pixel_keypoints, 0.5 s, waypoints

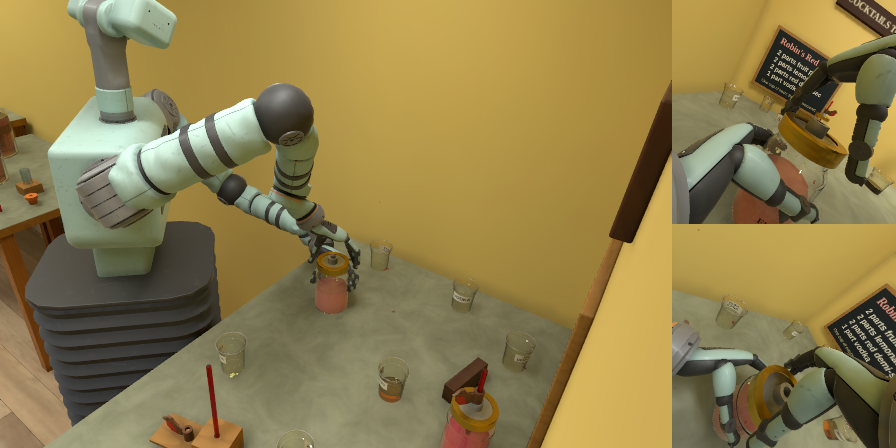R -6 84 1101, -5 86 51, 100 6 0, 81, tips 13 -10 103, 18 89 104, 3 90 105. L -8 135 1125, -20 68 -71, -98 -14 15, 72, tips 12 5 104, 17 -78 105, 3 -79 105. Camera 759, 5 -86 -51

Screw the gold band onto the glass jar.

R499485500480551500513554500t500509501i500491501m501493500 L505531500480581500512589501t501467501i499525499m500514499
